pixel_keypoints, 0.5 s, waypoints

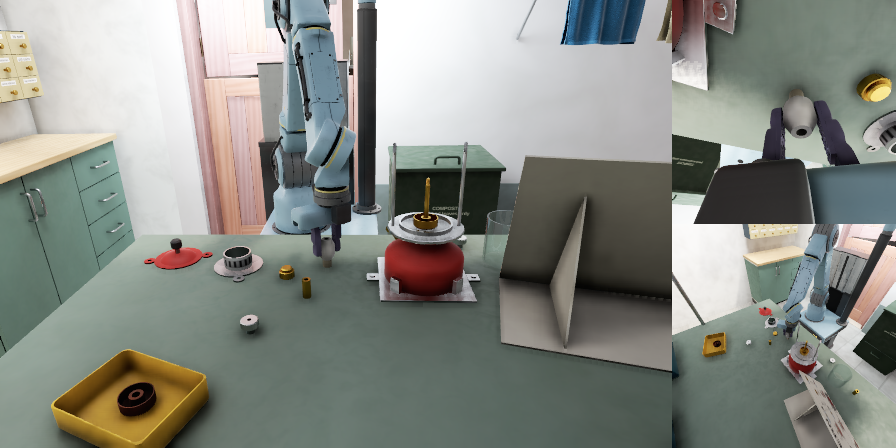R -5 41 845, 3 92 38, -86 22 -47, 31. Base. Camera 405, -3 -92 -39

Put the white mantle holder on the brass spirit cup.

R496426491507511490487519493 B500500500
